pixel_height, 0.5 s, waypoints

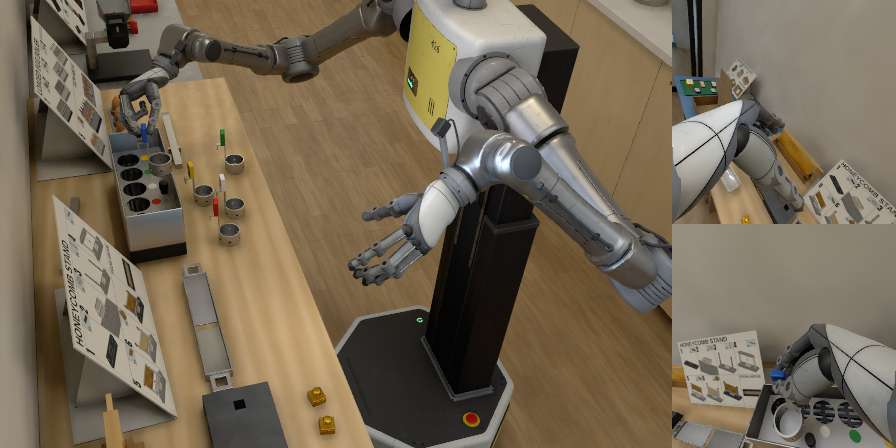R -375 975 1437, 18 64 -74, -97 1 -23, 7, tips 16 37 134, 26 60 135, 7 60 136, -11 46 60. L 86 772 874, -82 56 12, 12 -5 99, 104, tips 9 10 133, 25 -112 135, 6 -113 135, -11 -113 131. Base. Camera 1267, 4 65 76, 100 -6 0

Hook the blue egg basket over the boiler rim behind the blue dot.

R124172230500489501493t501515495i498493497m499492497r500500500 L363238494500500500500 B500500500
